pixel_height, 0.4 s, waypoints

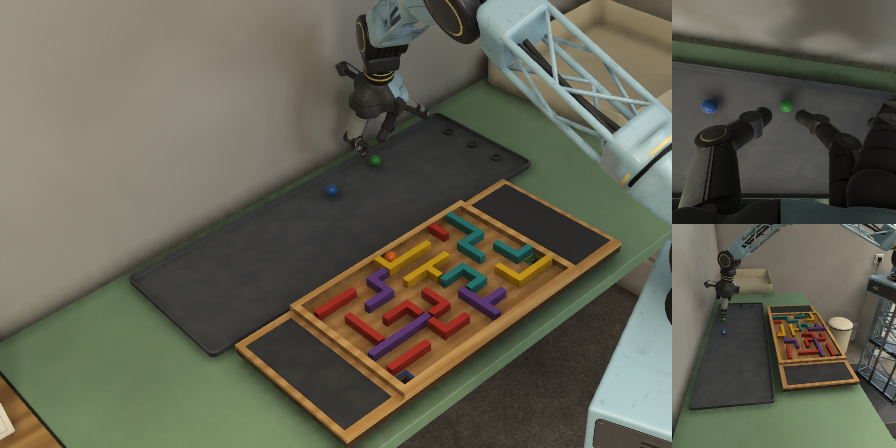R -5 1154 1761, -10 97 22, 71 -8 70, 32, tips 0 -29 176, 30 124 158, 0 26 178, -30 124 157. Base. Camera 1231, -4 61 79, 100 7 0

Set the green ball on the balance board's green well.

R372143062501509501501t500500500i500501499m500500500r500500500 B500500500
